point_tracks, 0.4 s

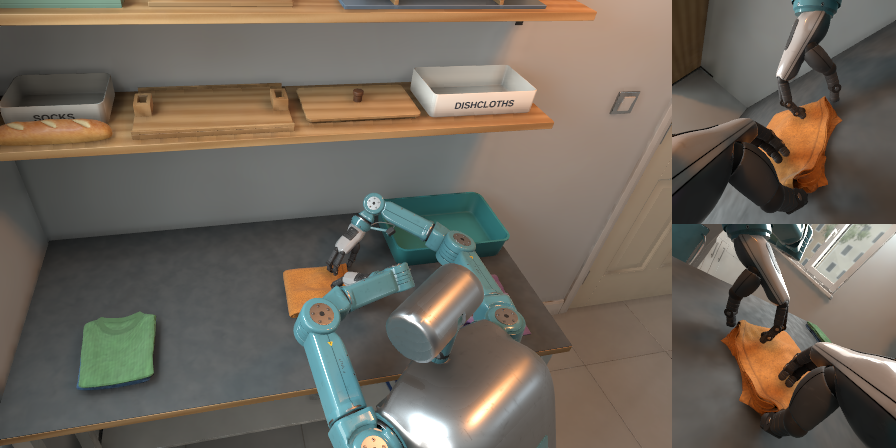R 19 136 1575, -19 82 53, -70 27 -66, 50, tips 15 14 124, 21 80 125, 4 79 125. L 39 219 1480, -22 69 69, 86 47 -20, 50, tips 15 -14 124, 21 -79 125, 4 -79 125. Base. Camera 1950, 7 -76 -64
0: (348.9, 235.2, 1.511)
1: (348.8, 262.8, 1.598)
2: (333.2, 270.1, 1.552)
3: (0.015, 0.014, 0.124)
4: (0.021, 0.080, 0.125)
5: (0.004, 0.079, 0.125)
10: (358.5, 271.8, 1.398)
11: (358.5, 303.3, 1.473)
12: (337.9, 291.5, 1.487)
13: (0.015, -0.014, 0.124)
14: (0.021, -0.079, 0.125)
15: (0.004, -0.079, 0.125)
base: (0.000, 0.000, 0.000)

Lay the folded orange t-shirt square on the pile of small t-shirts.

0: (349.2, 234.5, 1.508)
1: (349.7, 262.0, 1.595)
2: (333.2, 268.9, 1.551)
4: (0.021, 0.079, 0.125)
10: (359.2, 270.5, 1.396)
11: (359.8, 302.1, 1.472)
12: (338.5, 291.0, 1.484)
14: (0.021, -0.080, 0.125)
